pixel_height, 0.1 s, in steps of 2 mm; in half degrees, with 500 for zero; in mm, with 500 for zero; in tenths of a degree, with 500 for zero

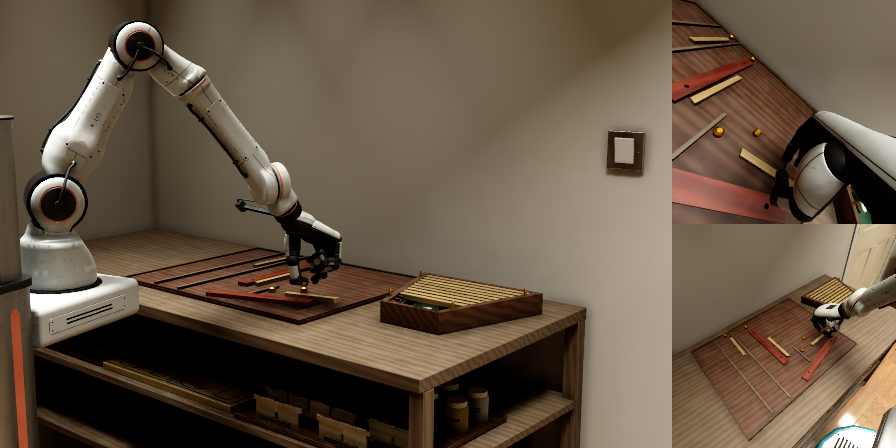R -61 547 2209, 6 100 -6, 66 0 75, 4, tips 25 48 155, 25 86 157, 9 61 105, -14 57 94, -30 56 84. Base. Camera 1414, 0 18 98, 100 0 0

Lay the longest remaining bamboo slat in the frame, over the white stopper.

R309289429500500500501t500500500i500499500m500500500r500500500l500500500
